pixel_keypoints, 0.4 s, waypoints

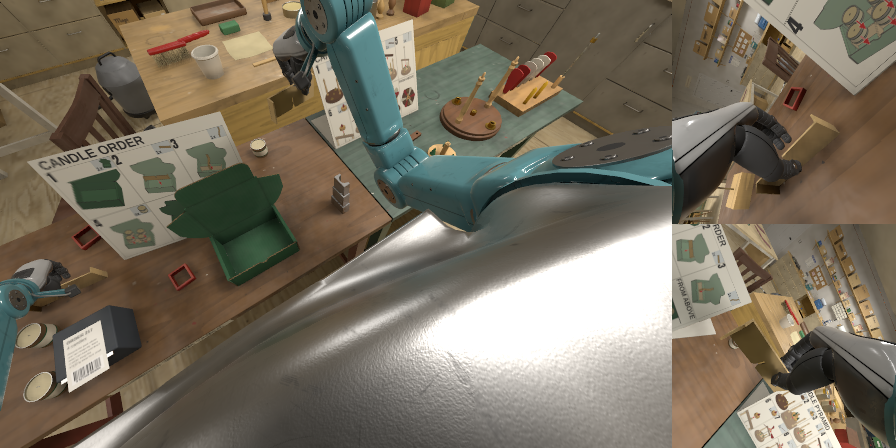R -71 -290 485, 8 19 98, -75 -63 19, 0, tips 16 40 124, 21 53 125, 4 54 125. L -706 155 594, -28 48 83, 57 78 -26, 30, tips 15 -24 125, 21 -69 125, 4 -69 125. Base. Camera 648, 0 -46 -89

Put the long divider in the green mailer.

Rt501513495i499490496m499495498 L198567524237599522233579518t500500500i500500500m500500500 B500500500
